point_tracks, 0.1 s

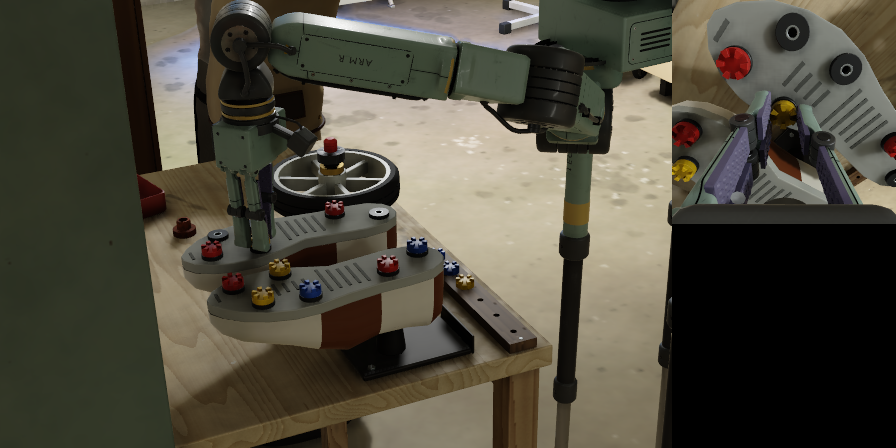R -95 6 1381, 5 90 43, 47 -40 78, 23. Base. Camera 756, -5 -90 -44
0: (250.0, 137.1, 1.329)
1: (248.8, 235.2, 1.364)
2: (267.2, 221.0, 1.398)
base: (0.000, 0.000, 0.000)

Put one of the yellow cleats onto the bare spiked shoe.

0: (250.0, 138.2, 1.329)
1: (244.9, 233.3, 1.372)
2: (271.0, 224.7, 1.390)
